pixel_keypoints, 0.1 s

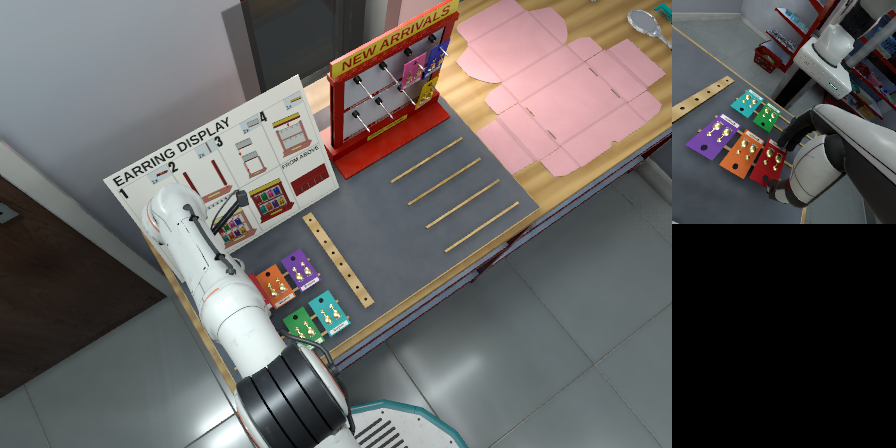R -185 158 1041, -5 30 95, 56 80 -23, 64, tips 20 22 176, 34 106 178, 9 110 178, -15 60 80, -31 59 73. Base. Camera 1096, 0 -36 -93

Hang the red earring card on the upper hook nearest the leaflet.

R420582475412566474430609486t502517498i499493499m500492498r500501499l501499500 B500500500
